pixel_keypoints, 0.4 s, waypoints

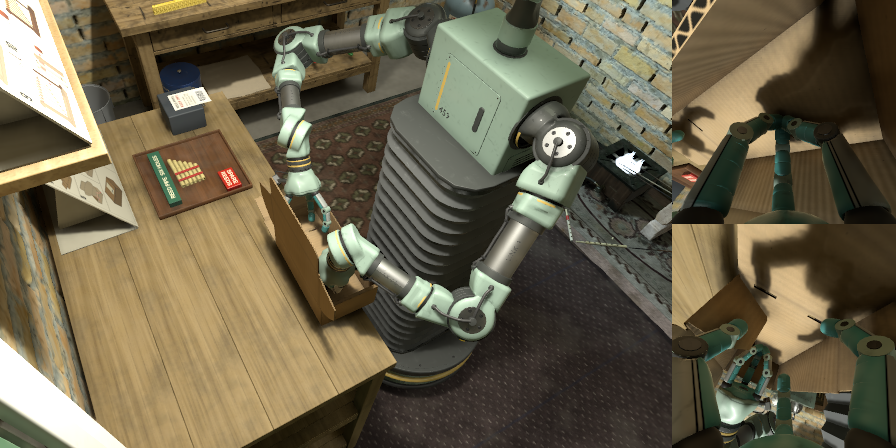R -72 2 1257, 12 93 35, 91 -24 33, 91, tips 0 -54 146, 47 27 146, -46 27 147. L -22 139 1206, -20 40 90, 43 86 -28, 0, tips 0 4 145, 6 -5 146, -5 -5 147. Base. Camera 1860, 7 -61 -79

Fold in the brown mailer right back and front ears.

R467447487450520486494506485t500500500i500500500m500500500 L500562506495598502487570510t500478485i471519475m529519474 B500500500
